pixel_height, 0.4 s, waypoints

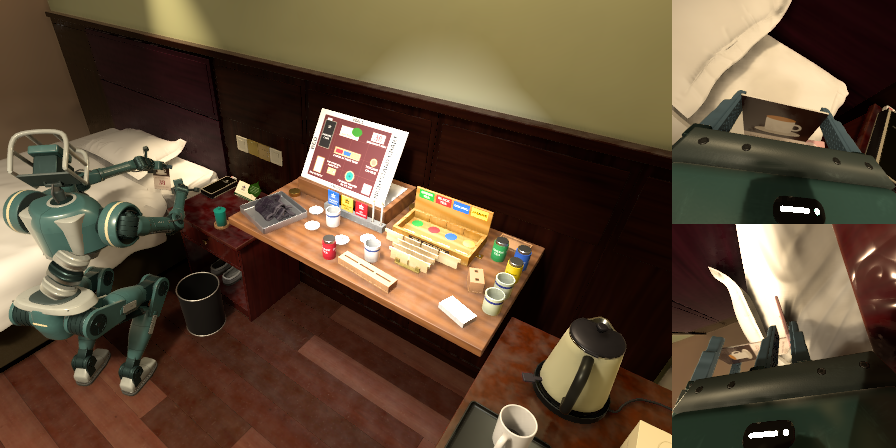R -879 1214 2087, -39 41 82, 18 91 -37, 16. L -981 1117 2162, 12 52 84, 99 0 -14, 100. Base. Camera 1239, 0 57 82, 100 0 0

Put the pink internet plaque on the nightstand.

R178187026500500500490 L160165123500500500496 B500500500
